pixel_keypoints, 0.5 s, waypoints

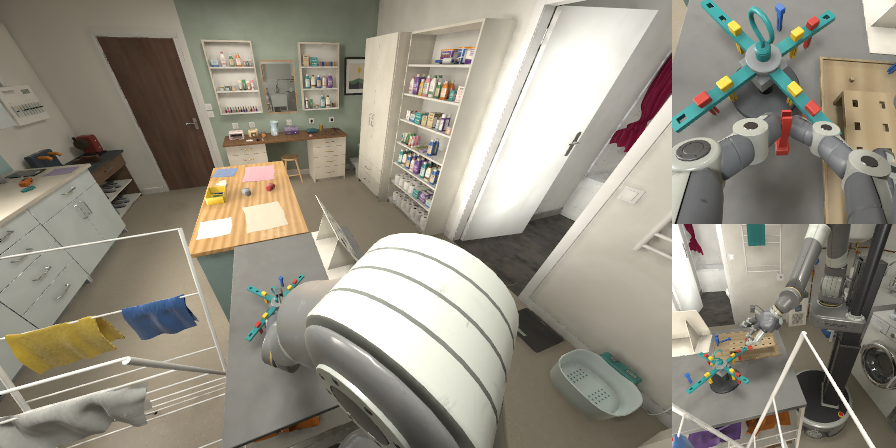R -156 299 730, -20 18 96, 95 -20 23, 1, tips 0 -13 175, 30 99 175, 0 12 177, -30 95 176. Base. Camera 1738, 0 -81 -58

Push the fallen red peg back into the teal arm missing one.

R472612552464618530467614530t500515492m500476488r500500500 B500500500
